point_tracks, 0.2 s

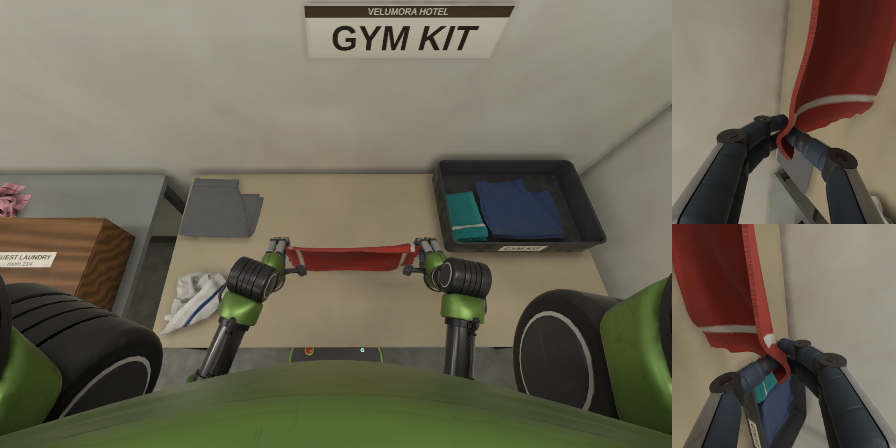R 236 58 786, -7 -49 87, 0 -87 -49, 0, tips 0 -7 145, 12 2 147, -12 3 147. L -147 59 786, 7 -50 87, 0 87 50, 0, tips 0 6 145, 12 -4 146, -12 -4 147. Base. Head 0 64. Camera 1028, 0 -44 -90
0: (436.9, 271.7, 0.682)
1: (420.0, 246.9, 0.791)
2: (421.0, 240.8, 0.781)
3: (0.000, -0.007, 0.145)
4: (0.012, 0.002, 0.147)
5: (-0.012, 0.003, 0.147)
10: (270.3, 272.4, 0.682)
11: (282.2, 247.3, 0.791)
12: (281.5, 241.2, 0.781)
13: (0.000, 0.006, 0.145)
14: (0.012, -0.004, 0.146)
15: (-0.012, -0.004, 0.147)
base: (0.000, 0.000, 0.000)
head: (-0.001, 1.117)

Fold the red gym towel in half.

0: (435.1, 274.4, 0.700)
1: (418.6, 251.0, 0.811)
2: (419.5, 245.0, 0.801)
3: (0.000, 0.023, 0.125)
4: (0.012, -0.024, 0.131)
5: (-0.012, -0.023, 0.132)
10: (270.9, 274.2, 0.699)
11: (282.7, 251.1, 0.810)
12: (282.1, 245.0, 0.801)
13: (0.000, -0.024, 0.125)
14: (0.012, 0.020, 0.132)
15: (-0.012, 0.022, 0.132)
